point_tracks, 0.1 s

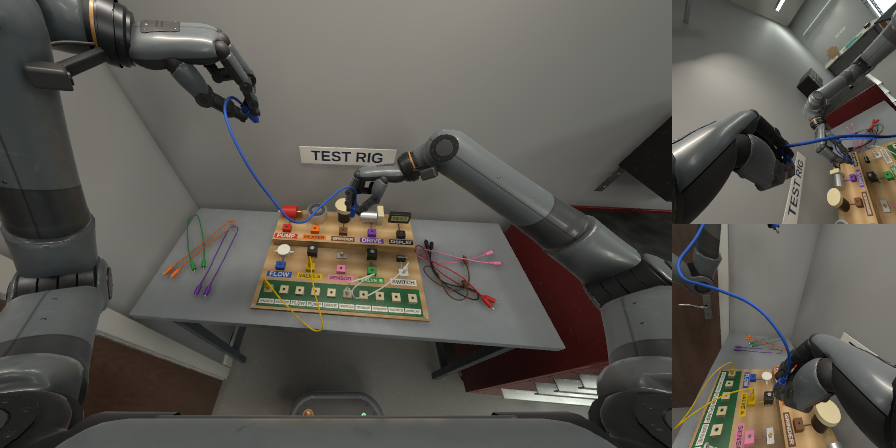R 50 -39 544, -37 80 46, -84 -50 19, 0, tips 16 39 123, 25 60 125, 6 48 123, -14 42 56. L -141 -181 350, 38 38 85, -86 48 17, 0, tips 16 -35 123, 24 -57 125, 6 -47 122, -14 -43 56. Base. Head 0 49. Camera 642, 0 -66 -75
0: (378.4, 160.8, 0.489)
1: (359.0, 208.8, 0.543)
2: (351.9, 204.8, 0.546)
3: (0.016, 0.039, 0.123)
4: (0.025, 0.060, 0.125)
5: (0.006, 0.048, 0.123)
6: (-0.014, 0.042, 0.056)
10: (167.0, 19.4, 0.249)
11: (239.5, 110.9, 0.352)
12: (249.8, 103.5, 0.349)
13: (0.016, -0.035, 0.123)
14: (0.024, -0.057, 0.125)
15: (0.006, -0.047, 0.122)
16: (-0.014, -0.043, 0.056)
base: (0.000, 0.000, 0.000)
head: (0.000, 0.849)

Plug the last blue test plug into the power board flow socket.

0: (380.7, 170.1, 0.498)
1: (361.6, 215.4, 0.557)
2: (354.7, 211.4, 0.561)
3: (0.019, 0.052, 0.118)
4: (0.024, 0.048, 0.121)
5: (0.006, 0.049, 0.124)
6: (-0.013, 0.042, 0.056)
10: (184.1, 64.1, 0.288)
11: (239.8, 140.4, 0.387)
12: (249.7, 134.6, 0.386)
13: (0.021, -0.056, 0.115)
14: (0.022, -0.037, 0.117)
15: (0.006, -0.048, 0.123)
16: (-0.013, -0.043, 0.056)
